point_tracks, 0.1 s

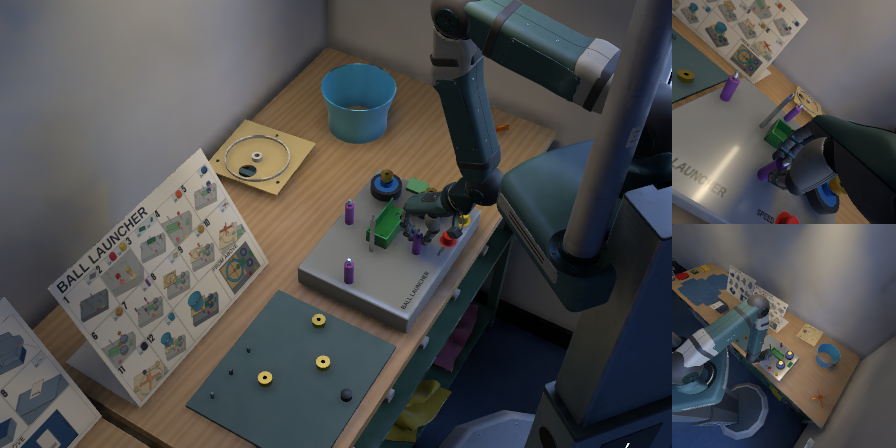R 171 26 1749, -3 67 74, -81 -45 38, 11, tips 15 33 124, 24 59 125, 7 59 125. Base. Camera 2249, 0 -68 -74
0: (423.7, 195.0, 1.661)
1: (424.0, 238.9, 1.743)
2: (411.3, 232.0, 1.755)
3: (0.015, 0.033, 0.124)
4: (0.024, 0.059, 0.125)
5: (0.007, 0.059, 0.125)
base: (0.000, 0.000, 0.000)

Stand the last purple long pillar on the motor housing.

0: (423.5, 195.5, 1.661)
1: (421.6, 238.0, 1.746)
2: (413.4, 233.6, 1.754)
3: (0.016, 0.039, 0.122)
4: (0.023, 0.056, 0.124)
5: (0.007, 0.057, 0.124)
